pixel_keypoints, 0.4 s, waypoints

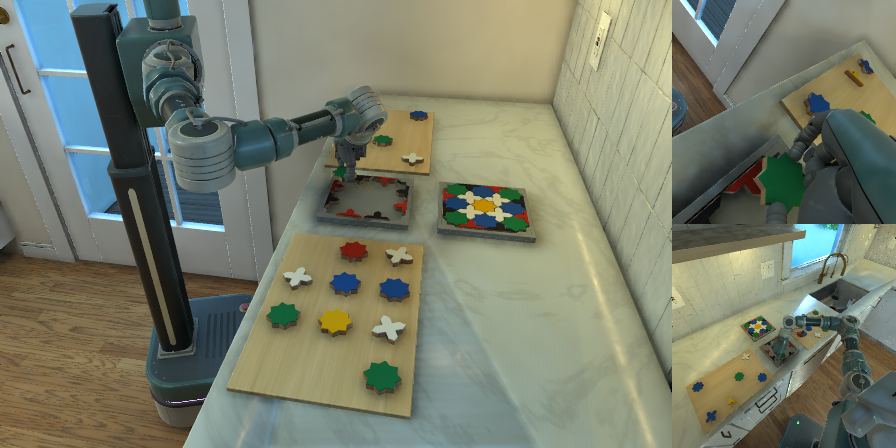R 20 -110 1150, 1 82 57, -20 -56 81, 26, tips 16 19 107, 16 75 107, 6 45 63, -11 42 56, -22 42 51. Base. Camera 610, -1 -82 -57

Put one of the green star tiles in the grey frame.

R511357521512433526508423515t500507498i501494498m500499501r500500500l500500500 B500500500
